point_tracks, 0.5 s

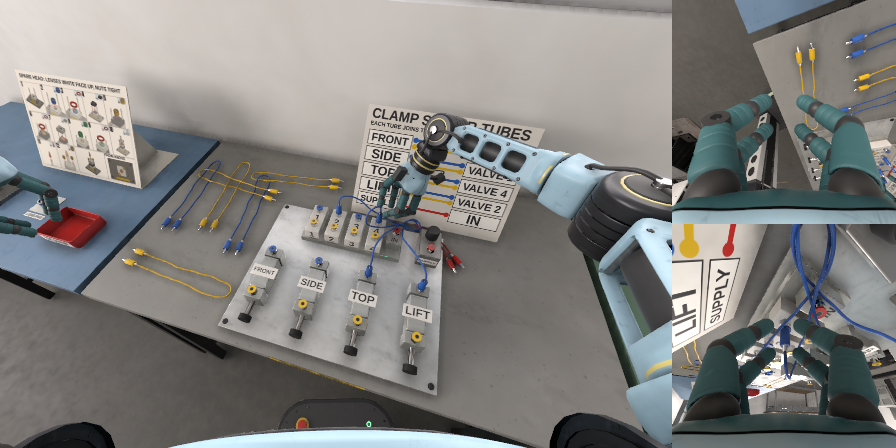R 137 -39 666, -38 65 66, 29 76 -59, 19, tips 19 -18 131, 19 18 131, -19 18 131, -19 -18 131. L -552 -8 483, 12 67 73, 55 -66 51, 25, tips 19 20 131, 19 -20 131, -19 -20 131, -19 20 131. Base. Head -1 52. Camera 610, 0 -62 -79
0: (416.2, 170.8, 0.587)
1: (385.7, 202.1, 0.677)
2: (391.9, 213.2, 0.654)
3: (0.019, -0.018, 0.131)
4: (0.019, 0.018, 0.131)
5: (-0.019, 0.018, 0.131)
6: (-0.019, -0.018, 0.131)
10: (-39.3, 164.4, 0.394)
11: (50.1, 210.8, 0.494)
12: (22.7, 226.5, 0.471)
13: (0.019, 0.020, 0.131)
14: (0.019, -0.020, 0.131)
15: (-0.019, -0.020, 0.131)
16: (-0.019, 0.020, 0.131)
base: (0.000, 0.000, 0.000)
head: (-0.015, 0.905)

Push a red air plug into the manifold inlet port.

0: (448.6, 153.5, 0.503)
1: (418.0, 188.3, 0.610)
2: (421.0, 202.7, 0.583)
3: (0.019, -0.021, 0.131)
4: (0.019, 0.021, 0.131)
5: (-0.019, 0.021, 0.131)
6: (-0.019, -0.021, 0.131)
10: (-39.6, 164.5, 0.394)
11: (50.0, 210.9, 0.494)
12: (22.5, 226.6, 0.471)
14: (0.019, -0.020, 0.132)
15: (-0.019, -0.020, 0.132)
16: (-0.019, 0.021, 0.132)
